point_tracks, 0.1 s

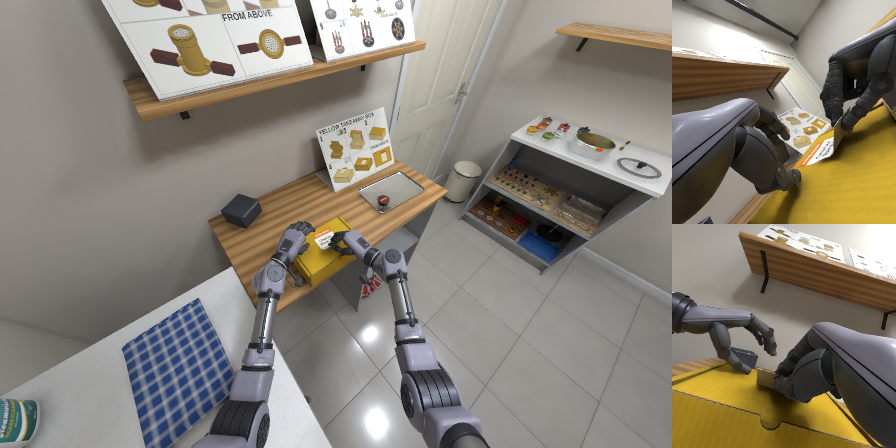R -12 74 796, -72 13 69, -32 -93 -16, 0, tips 15 40 124, 21 50 126, 5 50 125, -12 43 56, -28 40 50. L -98 49 811, 32 -12 94, -27 94 22, 44, tips 15 -19 124, 23 -77 125, 5 -78 125, -14 -79 122, -35 -79 110. Base. Head 0 50. Camera 766, 0 -64 -77
0: (358.2, 241.2, 0.714)
1: (332.5, 246.3, 0.798)
2: (330.7, 241.1, 0.794)
3: (0.015, 0.040, 0.124)
4: (0.021, 0.050, 0.126)
5: (0.005, 0.050, 0.125)
6: (-0.012, 0.043, 0.056)
7: (-0.028, 0.040, 0.050)
10: (291.1, 243.4, 0.698)
11: (305.8, 244.7, 0.817)
12: (310.1, 228.3, 0.804)
13: (0.015, -0.019, 0.124)
14: (0.023, -0.077, 0.125)
15: (0.005, -0.078, 0.125)
16: (-0.014, -0.079, 0.122)
17: (-0.035, -0.079, 0.110)
base: (0.000, 0.000, 0.000)
head: (0.002, 0.873)

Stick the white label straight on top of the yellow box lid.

0: (357.8, 238.7, 0.707)
1: (331.9, 244.1, 0.790)
2: (330.1, 238.8, 0.787)
3: (0.017, 0.055, 0.119)
4: (0.020, 0.042, 0.123)
5: (0.005, 0.043, 0.122)
6: (-0.012, 0.043, 0.055)
7: (-0.028, 0.041, 0.050)
10: (291.3, 243.7, 0.699)
11: (305.7, 245.4, 0.819)
12: (310.4, 227.9, 0.804)
13: (0.015, -0.014, 0.125)
14: (0.023, -0.076, 0.125)
16: (-0.014, -0.078, 0.122)
17: (-0.034, -0.079, 0.110)
